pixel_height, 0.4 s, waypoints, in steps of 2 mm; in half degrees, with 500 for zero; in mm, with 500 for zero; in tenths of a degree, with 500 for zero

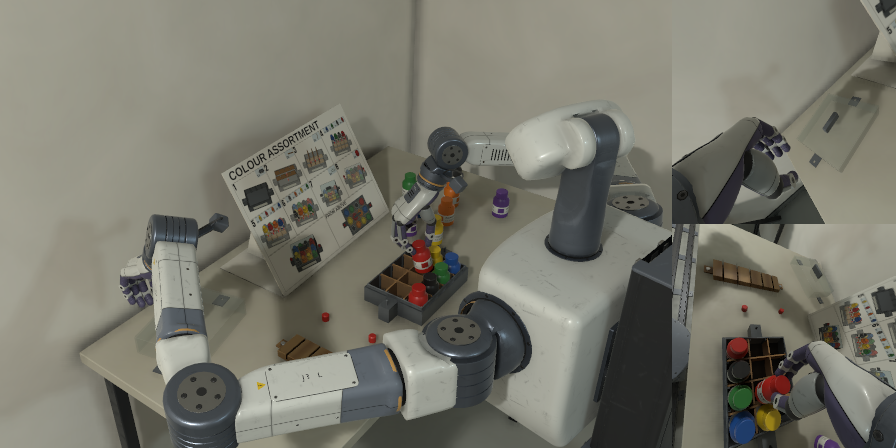R 159 941 1350, 22 97 2, -95 22 -22, 22, tips 15 28 124, 24 64 126, 6 65 125, -10 43 56, -22 41 51. L -327 861 1070, 0 100 0, 68 0 -73, 30, tips 15 -24 124, 21 -69 126, 4 -69 125, -12 -70 122, -28 -72 109. Base. Camera 1833, -1 55 84, 100 2 0

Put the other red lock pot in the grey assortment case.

R415247442500500501485t501514496i499492498m500494498r500500500l501499501 L161301486t500500500i500500500m500501500r500500500l500500500 B500500500
